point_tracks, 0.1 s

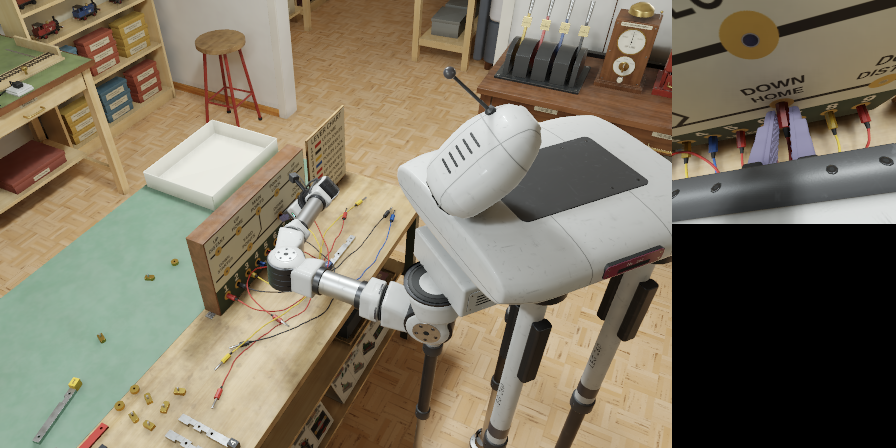R -160 -26 1853, -58 32 75, 49 -59 64, 14. Base. Camera 2157, -3 -75 -66
0: (305.1, 201.7, 1.764)
1: (281.7, 217.9, 1.842)
2: (287.5, 211.7, 1.864)
base: (0.000, 0.000, 0.000)

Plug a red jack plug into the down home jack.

0: (304.9, 201.6, 1.764)
1: (280.4, 219.1, 1.838)
2: (288.1, 210.7, 1.868)
